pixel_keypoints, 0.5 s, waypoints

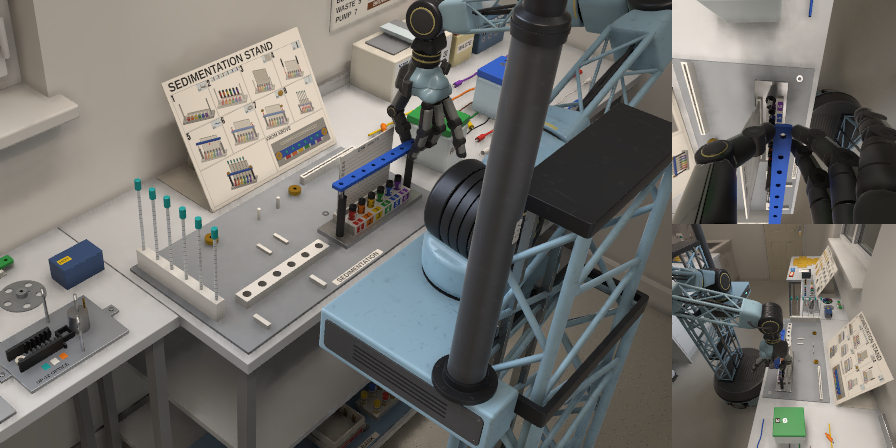R 172 -186 1898, -7 83 56, 77 40 -50, 20, tips 0 -23 175, 30 100 174, 0 19 177, -30 18 189. Camera 1952, 6 -79 -60

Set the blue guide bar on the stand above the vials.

R584291520573361518582368522t500519493i500500500m500473488r500491498
